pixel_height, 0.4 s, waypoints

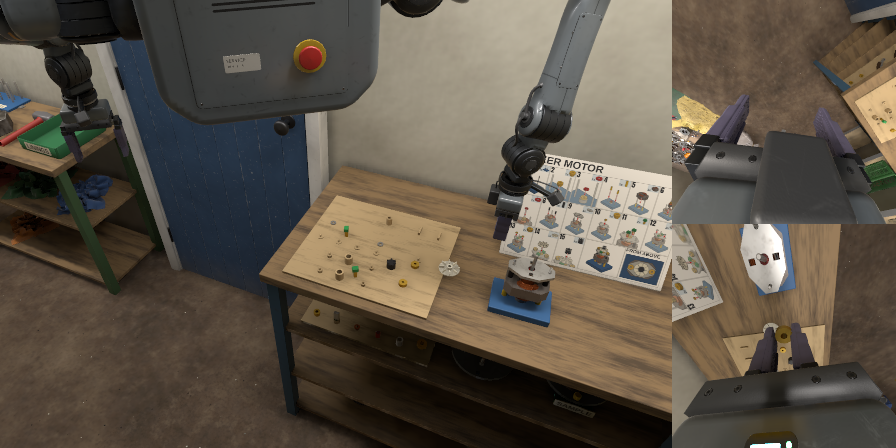R 375 752 837, -1 100 0, -37 0 -93, 22. L -564 611 971, 0 100 0, 98 0 22, 94. Base. Camera 995, -1 66 76, 100 1 0

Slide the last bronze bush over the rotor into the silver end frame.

R537240226500499499491 L101151385 B500500500
